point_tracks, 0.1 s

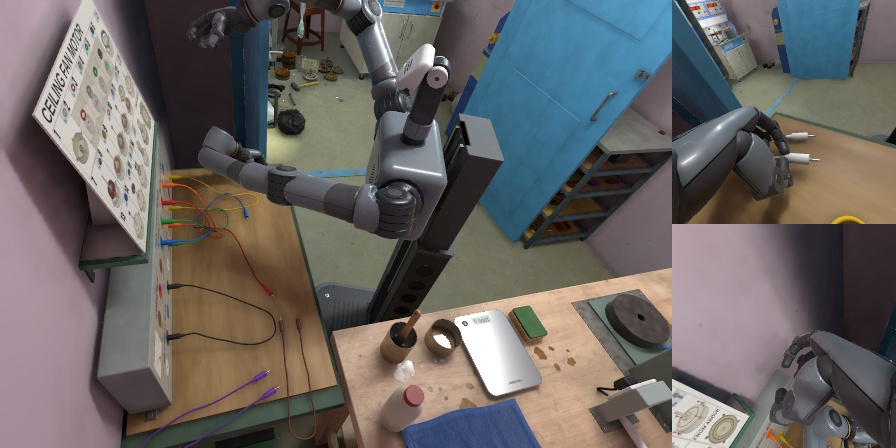R -348 -447 926, -64 77 -5, -63 -48 61, 18, tips 17 23 107, 26 70 109, 6 44 75, -13 40 66. L -278 -172 1337, 16 78 60, -40 61 -68, 0, tips 16 -34 107, 24 -50 109, 6 -44 69, -13 -40 61. Base. Camera 951, 16 -66 -74
0: (227.0, 8.5, 0.931)
1: (198.8, 45.6, 0.914)
2: (192.8, 42.8, 0.938)
3: (0.017, 0.023, 0.107)
4: (0.026, 0.070, 0.109)
5: (0.006, 0.044, 0.075)
6: (-0.013, 0.040, 0.066)
10: (247.9, 145.2, 1.265)
11: (256.5, 176.9, 1.331)
12: (259.5, 174.0, 1.344)
13: (0.016, -0.034, 0.107)
14: (0.024, -0.050, 0.109)
15: (0.006, -0.044, 0.069)
16: (-0.013, -0.040, 0.061)
base: (0.000, 0.000, 0.000)

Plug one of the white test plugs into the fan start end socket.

0: (227.0, 8.5, 0.932)
1: (198.8, 45.6, 0.915)
2: (192.9, 42.8, 0.938)
3: (0.018, 0.023, 0.108)
6: (-0.013, 0.040, 0.067)
10: (247.7, 144.3, 1.262)
11: (256.5, 176.1, 1.328)
12: (259.5, 173.2, 1.342)
13: (0.018, -0.039, 0.106)
14: (0.024, -0.045, 0.106)
15: (0.006, -0.044, 0.066)
16: (-0.013, -0.040, 0.058)
